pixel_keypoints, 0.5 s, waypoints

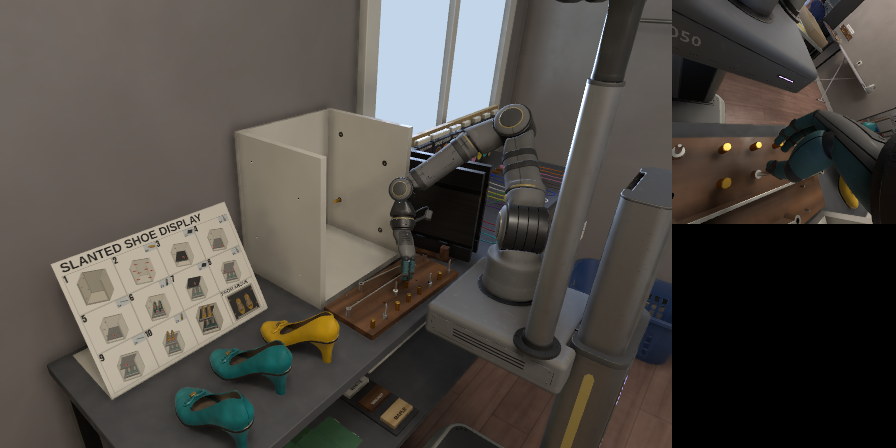R 181 129 1254, -5 86 51, 2 51 -86, 22, tips 12 22 104, 20 57 105, 5 57 105. Base. Camera 773, 2 -89 -45

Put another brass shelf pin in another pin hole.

R578526498572579494575592493t500499500m500499500 B500500500
